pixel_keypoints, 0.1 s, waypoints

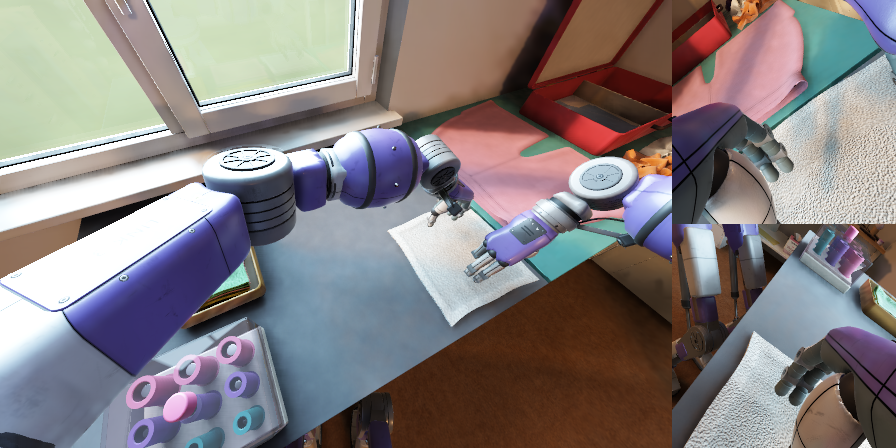R 322 95 475, -1 57 82, -92 31 -23, 52, tips 15 13 124, 24 80 125, 6 81 125, -10 40 66. L 264 -15 554, 0 57 82, -92 32 -22, 51, tips 15 -14 124, 24 -80 125, 6 -80 125, -10 -40 66. Base. Head 0 55. Camera 494, 0 -57 -82

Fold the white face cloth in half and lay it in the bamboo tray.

R684534546658565534635582539i500500500m500500500r500500500 L625450536594505533614492528t500500500i500500500r500500500 B500500500 E499500
